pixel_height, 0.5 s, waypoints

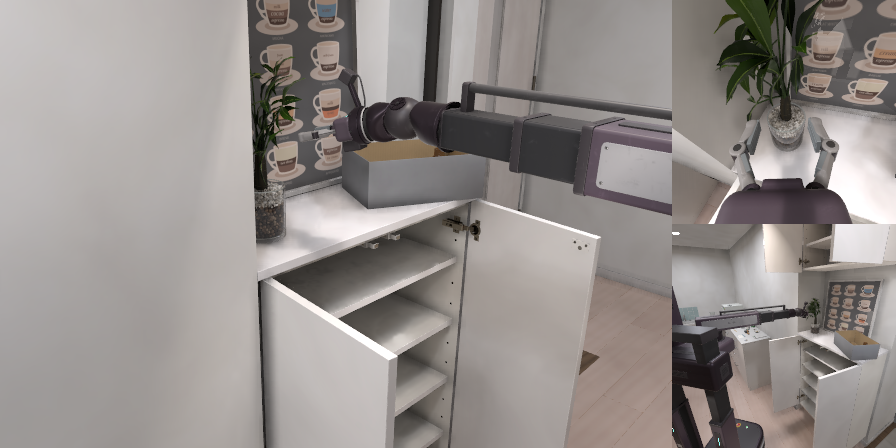R -45 254 1191, -86 25 45, 46 0 89, 52. Camera 483, 0 34 94, 100 -1 0

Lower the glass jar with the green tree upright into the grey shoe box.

R311184129500500500500
